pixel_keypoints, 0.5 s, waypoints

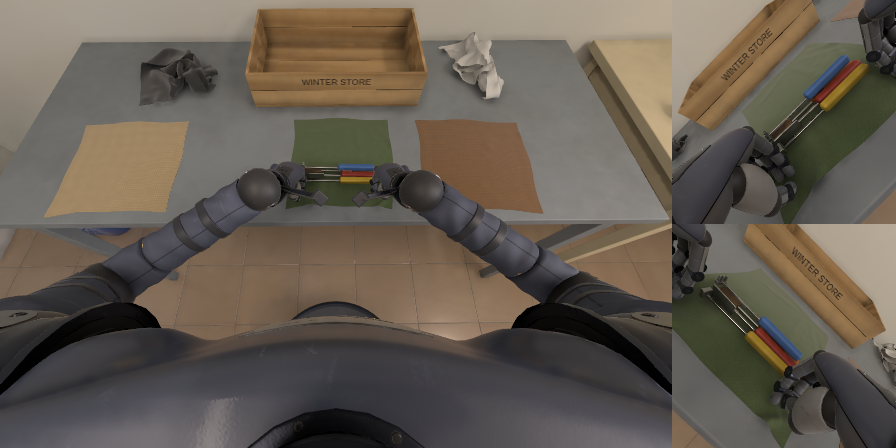R 113 -73 673, 0 39 92, -18 -91 38, 0, tips 16 59 114, 25 49 122, 4 52 122, -13 55 122, -28 58 110. L -97 -76 673, 0 38 92, -20 91 -38, 6, tips 15 -38 124, 21 -58 125, 4 -60 125, -13 -59 121, -28 -61 109. Base. Head 0 66. Camera 598, 0 -41 -91

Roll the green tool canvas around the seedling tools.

R551413503t499485511i496504504m500499504r500494500l500494500 L454413505461459506463450502t506461477i499524489m500513494r500506500l501506500 B500500500
